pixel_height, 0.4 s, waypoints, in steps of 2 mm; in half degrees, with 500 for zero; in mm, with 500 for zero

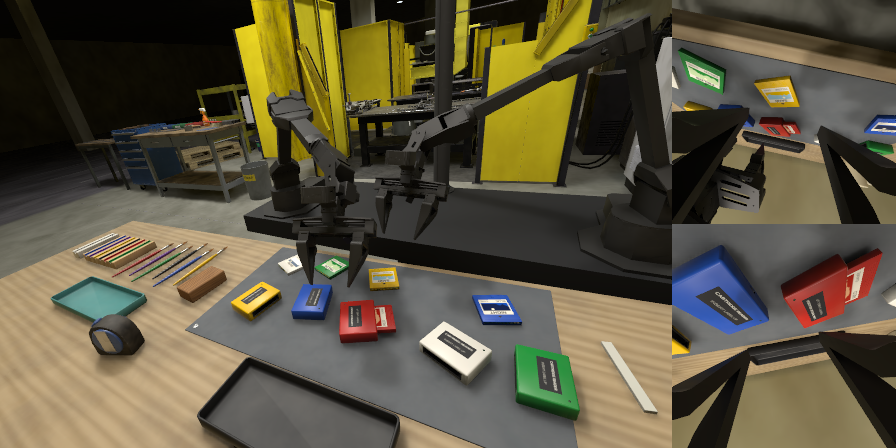R -50 305 426, -18 72 -67, 96 -2 -28, 66. L 94 293 551, -37 77 -53, 83 3 -55, 66. Camera 1232, -5 43 90, 99 13 0

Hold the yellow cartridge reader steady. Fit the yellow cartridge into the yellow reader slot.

R274255471506542498500 L381237464500446498500
